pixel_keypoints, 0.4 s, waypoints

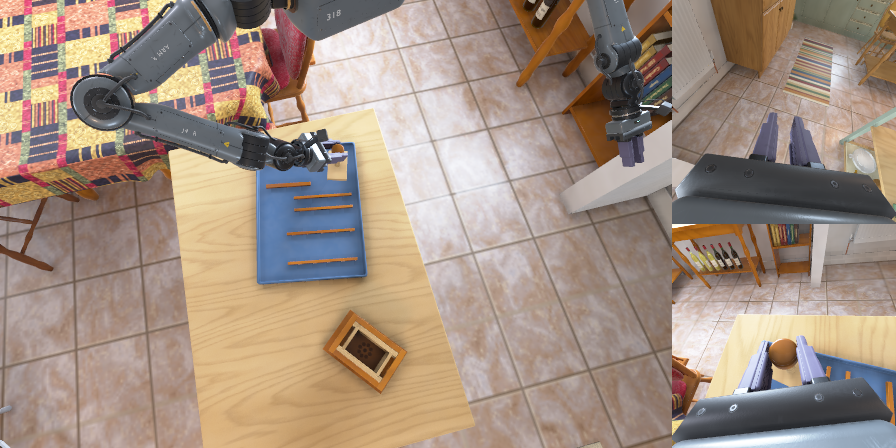R 7 -205 1034, 70 -18 69, 47 84 -26, 35. L 823 -176 1024, 35 90 26, -91 39 -12, 20. Base. Camera 1079, 0 -30 -95

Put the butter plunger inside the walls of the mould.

R471426458508429450509452451 L788341500 B500500500
